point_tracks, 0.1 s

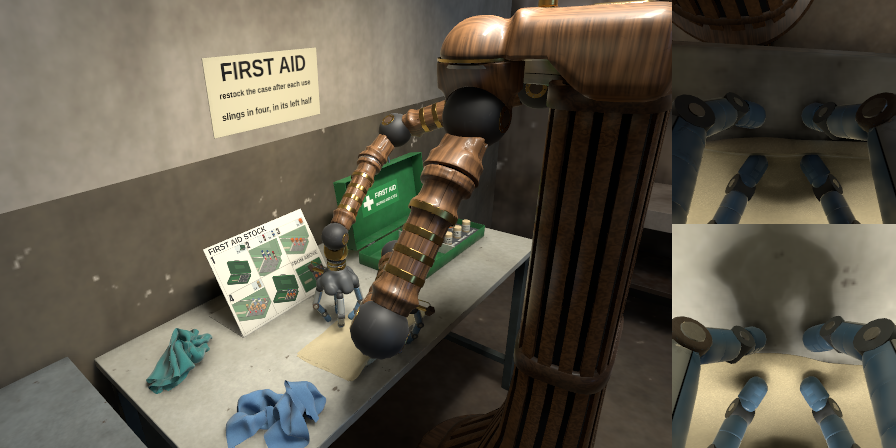R 12 297 1482, 5 92 39, 99 -9 7, 52, tips 0 -36 179, 36 0 179, 0 36 179, -36 0 179. L 177 343 1356, 5 92 40, 10 39 -91, 52, tips 0 35 179, 36 0 179, 0 -36 179, -36 0 179. Base. Camera 1678, -5 -92 -40
0: (336.7, 282.5, 1.436)
1: (327.6, 315.8, 1.480)
2: (349.6, 313.5, 1.485)
3: (0.000, -0.036, 0.179)
4: (0.036, 0.000, 0.179)
5: (0.000, 0.036, 0.179)
6: (-0.036, 0.000, 0.179)
10: (394.8, 304.3, 1.309)
11: (397.3, 346.2, 1.324)
12: (391.9, 331.2, 1.389)
13: (0.000, 0.035, 0.179)
14: (0.036, 0.000, 0.179)
15: (0.000, -0.036, 0.179)
16: (-0.036, 0.000, 0.179)
base: (0.000, 0.000, 0.000)

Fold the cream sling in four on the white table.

0: (337.5, 283.4, 1.436)
1: (329.4, 316.4, 1.481)
2: (348.9, 314.5, 1.485)
3: (0.000, -0.031, 0.179)
4: (0.031, 0.000, 0.179)
5: (0.000, 0.031, 0.179)
6: (-0.032, 0.000, 0.179)
10: (394.2, 305.0, 1.310)
11: (396.6, 346.0, 1.328)
12: (391.9, 332.8, 1.387)
13: (0.000, 0.031, 0.179)
14: (0.031, 0.000, 0.179)
15: (0.000, -0.031, 0.179)
16: (-0.032, 0.000, 0.179)
